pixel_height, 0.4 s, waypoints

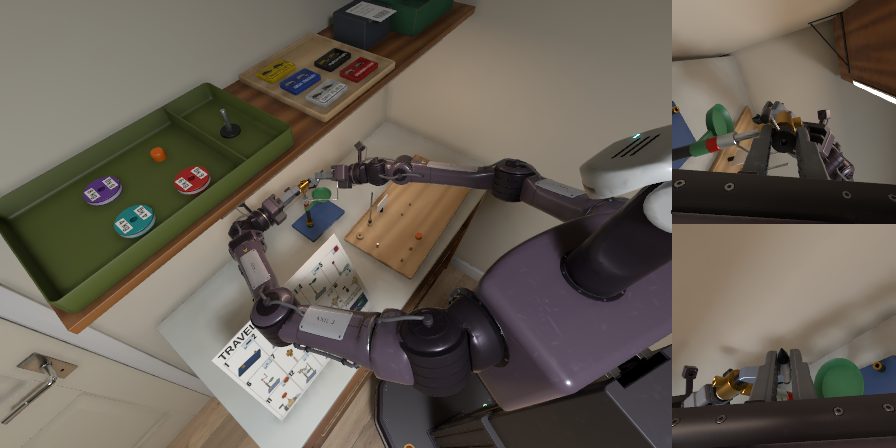R -88 771 750, -89 35 30, 46 71 53, 12. L -165 753 666, 66 0 75, 28 -93 -24, 24. Base. Camera 988, -4 81 58, 100 5 0

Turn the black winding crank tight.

R319175217500501500488 L294191234534500538515 B500500500
